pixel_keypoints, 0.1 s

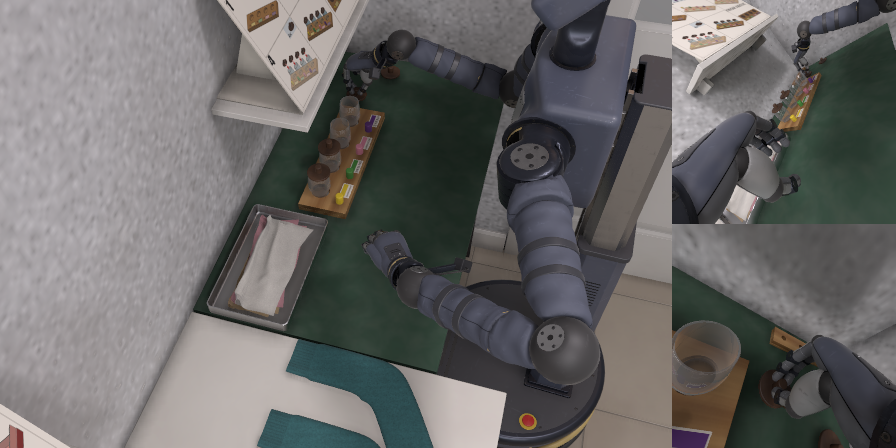R 55 -367 1967, -4 57 82, -87 -43 25, 7, tips 15 34 123, 24 55 125, 5 58 125, -10 40 57, -21 40 52. L 112 74 1477, -6 32 95, 31 91 -29, 40, tips 15 -19 124, 21 -74 125, 4 -74 126, -13 -75 122, -28 -77 110. Base. Camera 1372, -5 -61 -79

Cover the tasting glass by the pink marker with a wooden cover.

R521237490522291491516286490t501513496i498494497m500494497r500500499l500501499 L562527500558570501550534499t500499500m500500500l500500500
